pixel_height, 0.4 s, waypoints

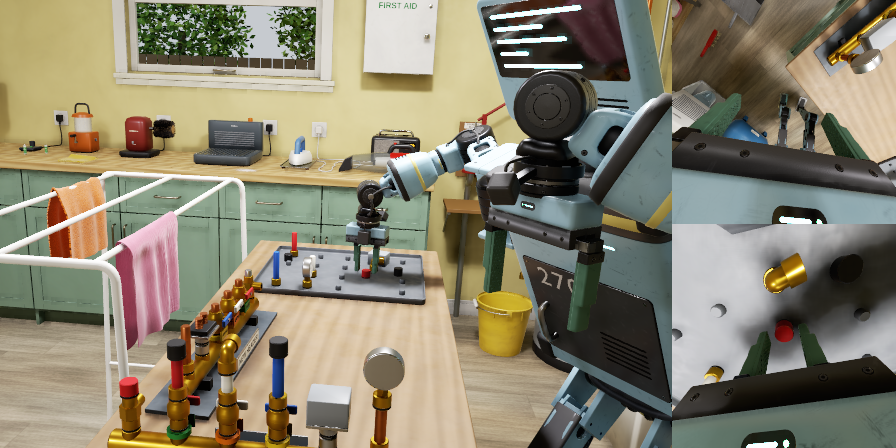R 102 522 1570, 0 100 -1, 94 0 -33, 39. L 224 233 611, 0 100 0, -50 0 87, 110. Base. Camera 556, 1 25 97, 100 -4 0

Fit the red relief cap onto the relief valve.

R365271021500500500500 L532298323 B500500500
